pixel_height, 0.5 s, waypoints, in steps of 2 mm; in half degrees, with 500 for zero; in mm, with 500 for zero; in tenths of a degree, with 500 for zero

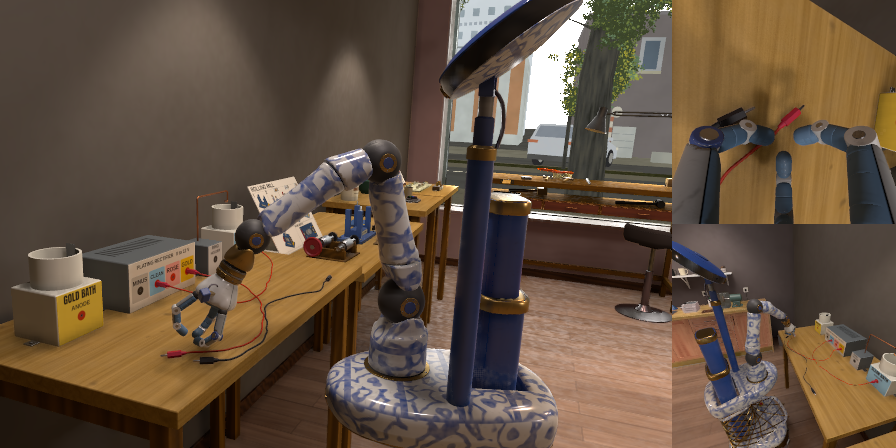R -286 477 1064, -49 86 -17, -69 -26 67, 24, tips 0 -20 132, 17 10 133, -17 10 132. Base. Camera 1374, 1 20 98, 100 -4 0

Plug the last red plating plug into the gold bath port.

R180353431497497499501t500500500i500500500m500500500 B500500500
